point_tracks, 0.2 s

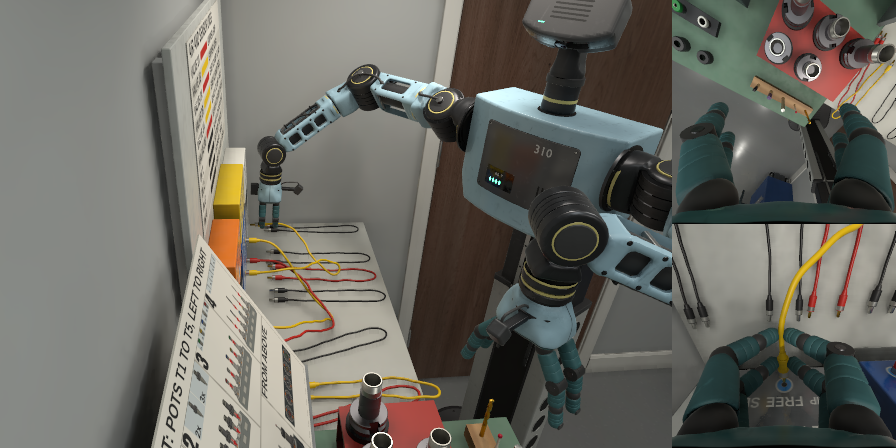R -194 -3 1447, -10 87 49, 9 49 -86, 2, tips 19 -12 129, 19 7 128, -19 10 129, -19 -13 129. L 232 193 639, -5 87 50, -60 -42 68, 112, tips 19 66 131, 19 -66 131, -19 -66 131, -19 66 131. Base. Camera 1646, 5 -87 -49
0: (269.2, 184.4, 1.389)
1: (267.9, 220.2, 1.457)
2: (267.7, 224.0, 1.438)
3: (0.019, -0.012, 0.129)
4: (0.019, 0.007, 0.128)
5: (-0.019, 0.010, 0.129)
6: (-0.019, -0.013, 0.129)
10: (540.9, 299.8, 0.579)
11: (476.2, 344.0, 0.684)
12: (564.0, 409.3, 0.594)
13: (0.019, 0.066, 0.131)
14: (0.019, -0.066, 0.131)
15: (-0.019, -0.066, 0.131)
16: (-0.019, 0.066, 0.131)
base: (0.000, 0.000, 0.000)

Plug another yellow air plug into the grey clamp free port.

0: (266.9, 185.0, 1.389)
1: (265.4, 220.8, 1.456)
2: (265.2, 224.3, 1.439)
3: (0.018, 0.004, 0.122)
4: (0.019, -0.017, 0.114)
5: (-0.019, -0.016, 0.114)
6: (-0.019, 0.013, 0.115)
10: (541.0, 299.8, 0.579)
11: (476.2, 344.0, 0.684)
12: (564.0, 409.4, 0.594)
